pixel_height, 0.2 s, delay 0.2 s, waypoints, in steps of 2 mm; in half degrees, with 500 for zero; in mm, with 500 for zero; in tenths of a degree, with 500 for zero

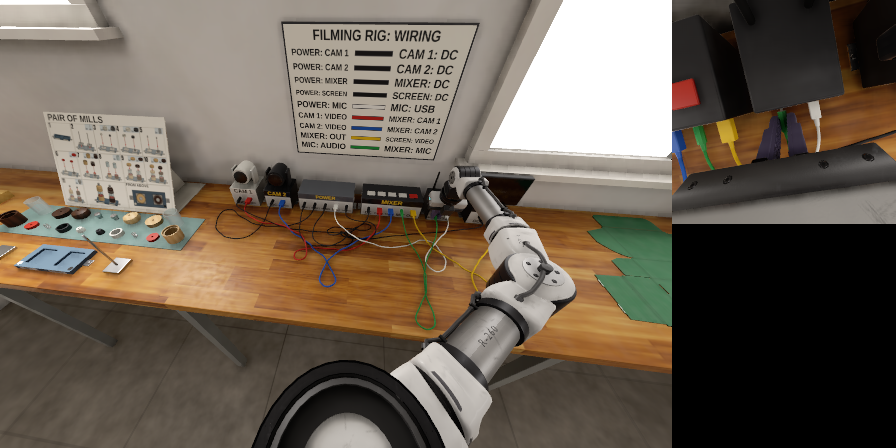R 372 559 620, 4 94 33, 99 0 -12, 11. Base. Camera 1458, 0 70 72, 100 0 0

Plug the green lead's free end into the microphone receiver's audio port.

R434212450500500499490 B501500500
